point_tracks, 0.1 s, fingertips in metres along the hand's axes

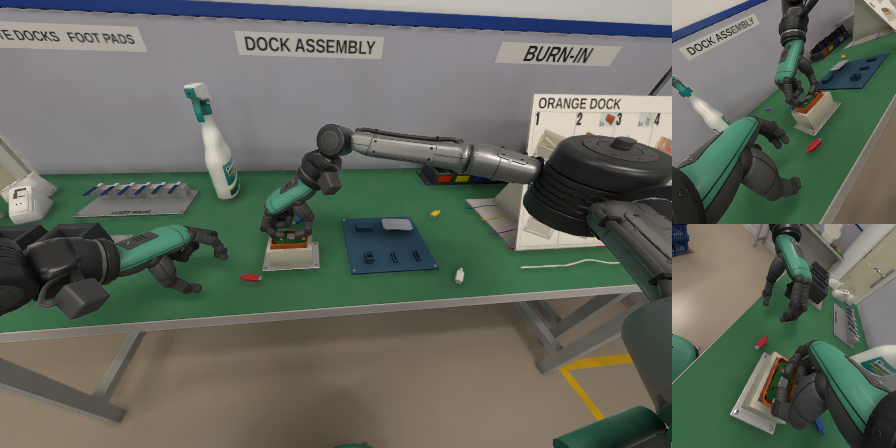R -97 30 479, 2 79 61, -100 6 -5, 9, tips 17 29 107, 18 63 108, 6 44 71, -10 41 63, -21 40 57. L -235 83 410, 23 59 78, -37 79 -49, 52, tips 15 -13 124, 24 -80 125, 6 -81 125, -10 -40 66, -21 -39 59. Base. Head -14 33. Camera 393, 3 -77 -64
0: (280.1, 187.2, 0.406)
1: (296.3, 236.5, 0.480)
2: (282.5, 237.4, 0.478)
3 thumb: (0.017, 0.029, 0.107)
4 index: (0.018, 0.063, 0.108)
5 middle: (0.006, 0.044, 0.071)
6 ring: (-0.010, 0.041, 0.063)
7 little: (-0.021, 0.040, 0.057)
10: (148.7, 232.3, 0.317)
11: (192.9, 287.0, 0.392)
12: (218.7, 251.7, 0.427)
13 thumb: (0.015, -0.013, 0.124)
14 index: (0.024, -0.080, 0.125)
15 middle: (0.006, -0.081, 0.125)
16 ring: (-0.010, -0.040, 0.066)
17 little: (-0.021, -0.039, 0.059)
base: (0.000, 0.000, 0.000)
head: (-0.237, 0.569)

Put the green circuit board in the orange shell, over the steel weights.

0: (280.0, 187.1, 0.405)
1: (296.5, 236.5, 0.480)
2: (282.3, 237.4, 0.478)
3 thumb: (0.017, 0.029, 0.106)
4 index: (0.017, 0.064, 0.108)
5 middle: (0.006, 0.044, 0.073)
6 ring: (-0.010, 0.041, 0.065)
7 little: (-0.021, 0.040, 0.059)
10: (148.7, 232.3, 0.317)
11: (192.9, 287.0, 0.392)
12: (218.7, 251.8, 0.427)
17 little: (-0.021, -0.039, 0.060)
head: (-0.236, 0.569)
